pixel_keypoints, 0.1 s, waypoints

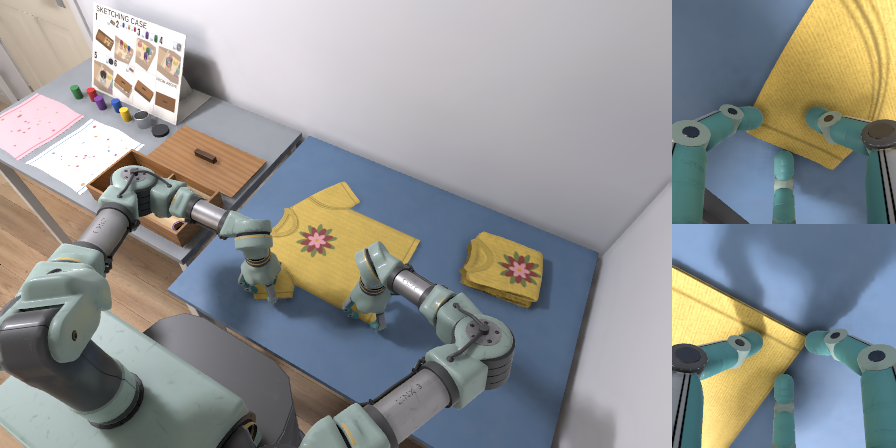R 79 226 1085, -2 61 79, -50 68 -53, 41, tips 0 -28 147, 25 14 146, -24 14 146. L -181 168 1124, -2 61 79, 50 -68 53, 41, tips 0 29 147, 25 -14 146, -25 -14 146. Base. Camera 1016, 1 -61 -79

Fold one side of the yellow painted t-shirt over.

R534601505536619506524651503t500500500i501500500m500500500 L424559504437582505421612501i501500500m499500500 B500500500
